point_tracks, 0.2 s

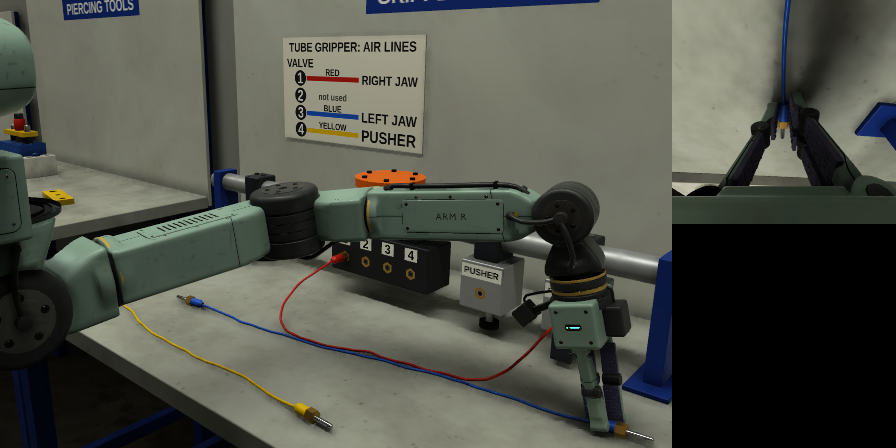R 319 226 780, 21 97 10, 60 -21 77, 12. Base. Camera 1263, 0 -97 -26
0: (583.4, 315.2, 0.768)
1: (596.3, 416.8, 0.768)
2: (603.9, 405.2, 0.793)
base: (0.000, 0.000, 0.000)

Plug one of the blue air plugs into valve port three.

0: (582.6, 309.4, 0.767)
1: (597.2, 408.9, 0.771)
2: (601.9, 401.7, 0.787)
